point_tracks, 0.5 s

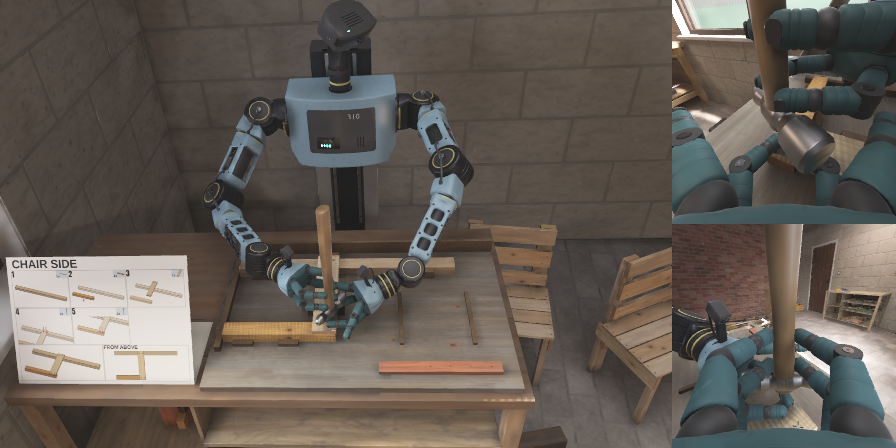R -19 164 1308, 78 35 -52, -62 51 -60, 16, tips 19 -16 130, 19 16 131, -19 17 131, -19 -17 130. L -16 216 1350, -88 45 -12, -38 -52 77, 112, tips 19 92 115, 19 -93 115, -19 -8 132, -19 8 131. Base. Camera 1083, -6 -79 -61
0: (287.7, 274.4, 1.370)
1: (331.5, 290.7, 1.318)
2: (321.6, 299.9, 1.297)
3: (0.019, -0.016, 0.130)
4: (0.019, 0.016, 0.131)
5: (-0.019, 0.017, 0.131)
6: (-0.019, -0.017, 0.130)
10: (373.0, 291.0, 1.365)
11: (318.4, 297.5, 1.401)
12: (339.0, 333.7, 1.300)
13: (0.019, 0.092, 0.115)
14: (0.019, -0.093, 0.115)
15: (-0.019, -0.008, 0.132)
16: (-0.019, 0.008, 0.131)
base: (0.000, 0.000, 0.000)

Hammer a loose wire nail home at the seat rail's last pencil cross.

0: (285.5, 265.1, 1.347)
1: (327.9, 283.2, 1.291)
2: (321.9, 288.6, 1.279)
3: (0.018, 0.008, 0.118)
4: (0.020, -0.021, 0.107)
5: (-0.018, -0.021, 0.106)
6: (-0.018, 0.020, 0.107)
10: (373.0, 290.8, 1.365)
11: (318.5, 297.4, 1.401)
12: (339.0, 333.6, 1.300)
15: (-0.019, -0.008, 0.131)
16: (-0.019, 0.008, 0.132)
